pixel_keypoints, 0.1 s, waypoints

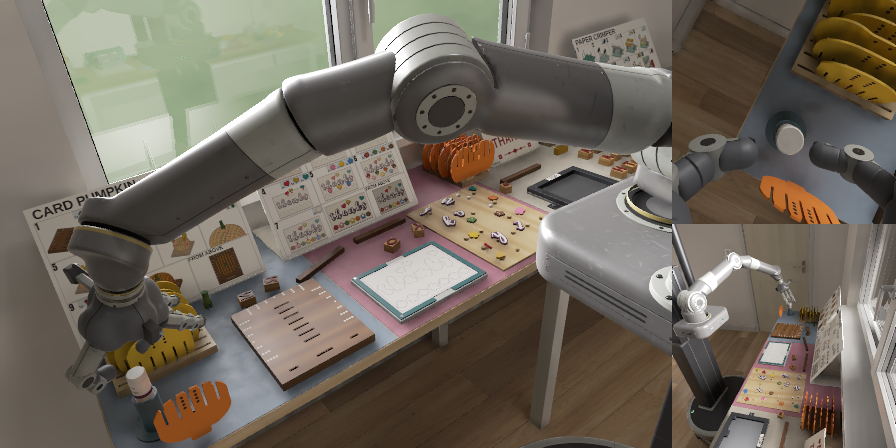R -320 210 792, -23 71 67, 54 -48 69, 41, tips 0 -33 158, 30 122 159, 0 31 160, -30 122 160. Base. Camera 701, -10 -86 -51

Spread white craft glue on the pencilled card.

R289635503276724504307687500t500500500i500502498m500500500r500504496 B500500500
